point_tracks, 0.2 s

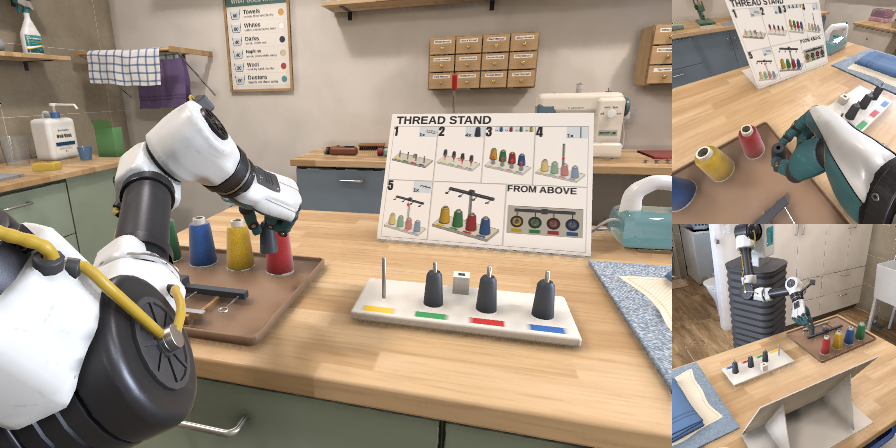R -105 4 703, -17 63 76, 94 -11 31, 9, tips 15 29 124, 16 61 126, 6 45 63, -10 42 56, -22 42 51. Base. Camera 317, -2 -96 -28
0: (273.4, 170.7, 0.612)
1: (258.9, 226.6, 0.698)
2: (277.3, 224.5, 0.707)
3: (0.015, 0.029, 0.124)
4: (0.016, 0.061, 0.126)
5: (0.006, 0.045, 0.063)
6: (-0.010, 0.042, 0.056)
7: (-0.022, 0.042, 0.051)
base: (0.000, 0.000, 0.000)

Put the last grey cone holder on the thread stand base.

0: (302.5, 164.8, 0.590)
1: (294.0, 222.6, 0.681)
2: (307.0, 221.6, 0.685)
3: (0.016, 0.043, 0.120)
4: (0.018, 0.047, 0.120)
6: (-0.010, 0.041, 0.057)
7: (-0.021, 0.041, 0.051)
